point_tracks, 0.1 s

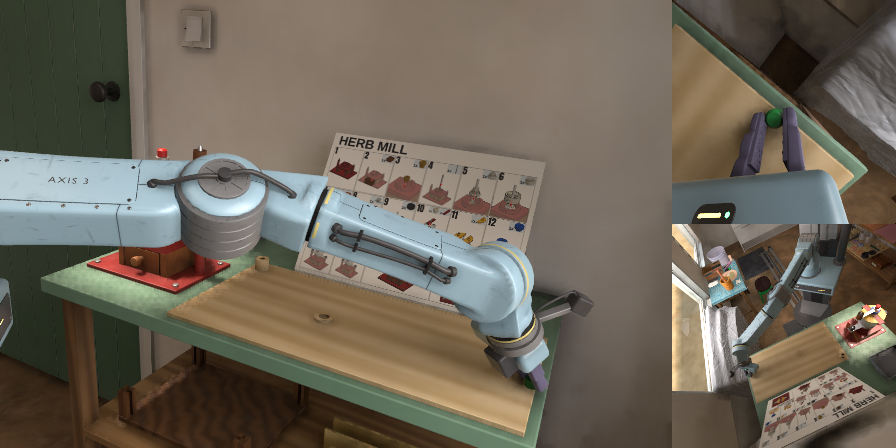R 272 211 740, 46 75 48, 41 30 -86, 20. Base. Camera 429, 7 -95 -30
0: (508.0, 320.3, 0.683)
1: (525.0, 370.8, 0.758)
2: (546.5, 386.9, 0.723)
base: (0.000, 0.000, 0.000)

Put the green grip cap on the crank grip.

0: (507.9, 321.0, 0.683)
1: (530.1, 375.3, 0.749)
2: (540.8, 383.4, 0.732)
